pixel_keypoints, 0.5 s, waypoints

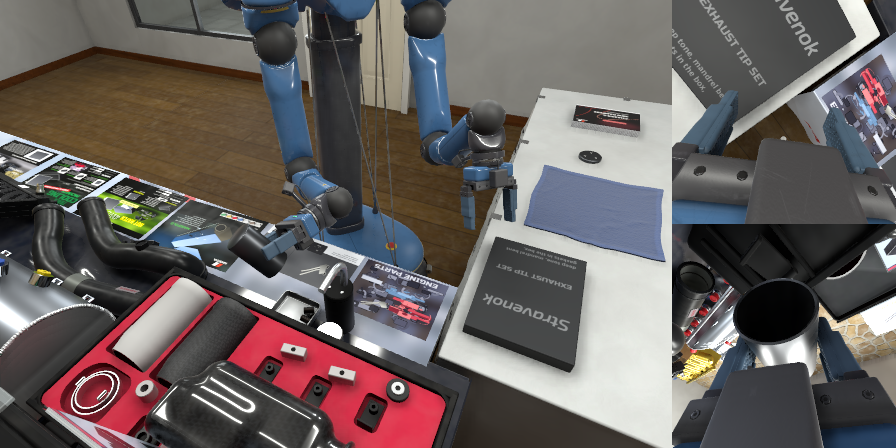R -156 58 848, -72 49 -50, 55 -3 -83, 65. L 345 -9 904, 12 97 21, -96 17 -24, 94. Camera 757, -6 -75 -66

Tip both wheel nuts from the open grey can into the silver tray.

R462487504413528498427528509 L650413500
